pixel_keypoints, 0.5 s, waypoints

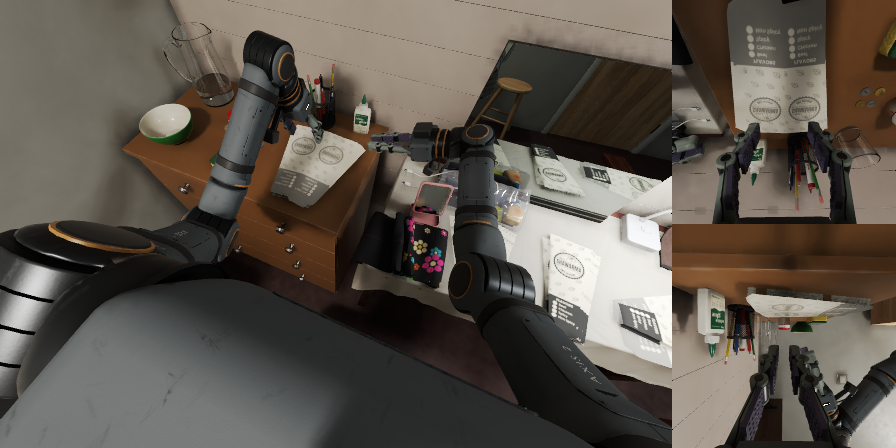R 105 -211 659, -86 -17 48, -40 80 -44, 14. L -78 -230 640, 13 17 98, -92 -35 19, 64. Camera 593, 0 -47 -88

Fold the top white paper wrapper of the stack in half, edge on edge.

R582398559 L457343569
